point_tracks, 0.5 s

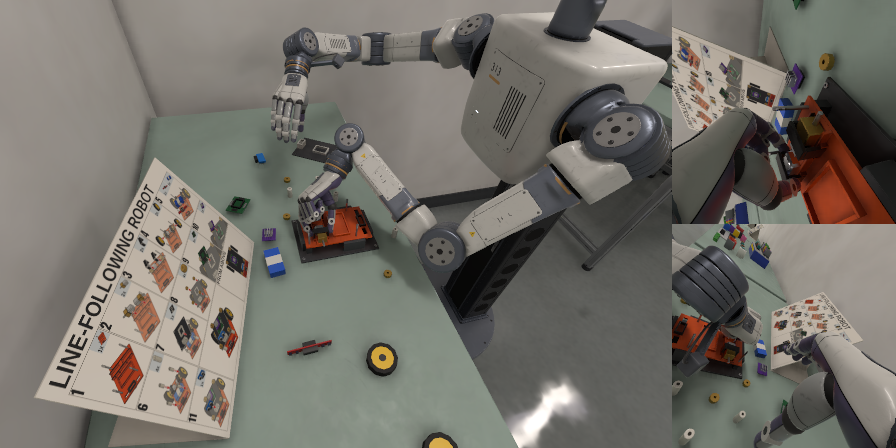R -102 -235 851, -8 89 46, -10 45 -89, 96, tips 15 -12 123, 21 106 124, 4 106 125, -13 107 122, -28 104 102. L -41 14 805, 15 98 13, 97 -17 20, 20, tips 13 -21 124, 16 -67 125, 7 -45 63, -10 -43 56, -22 -41 51. Base. Camera 657, 4 -68 -73
0: (296.4, 80.5, 0.796)
1: (299.7, 126.8, 0.902)
2: (290.2, 136.2, 0.799)
3: (0.015, -0.012, 0.123)
4: (0.021, 0.106, 0.124)
5: (0.004, 0.106, 0.125)
6: (-0.013, 0.107, 0.122)
7: (-0.028, 0.104, 0.102)
10: (310.2, 179.3, 0.789)
11: (326.0, 227.4, 0.808)
12: (309.9, 230.3, 0.801)
13: (0.013, -0.021, 0.124)
14: (0.016, -0.067, 0.125)
15: (0.007, -0.045, 0.063)
16: (-0.010, -0.043, 0.056)
17: (-0.022, -0.041, 0.051)
base: (0.000, 0.000, 0.000)

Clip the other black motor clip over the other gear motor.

0: (296.5, 80.6, 0.796)
1: (299.7, 126.9, 0.902)
2: (290.2, 136.2, 0.799)
10: (310.1, 178.1, 0.787)
11: (322.7, 226.8, 0.806)
12: (312.8, 228.5, 0.801)
13: (0.019, -0.061, 0.109)
14: (0.022, -0.030, 0.107)
17: (-0.021, -0.041, 0.051)
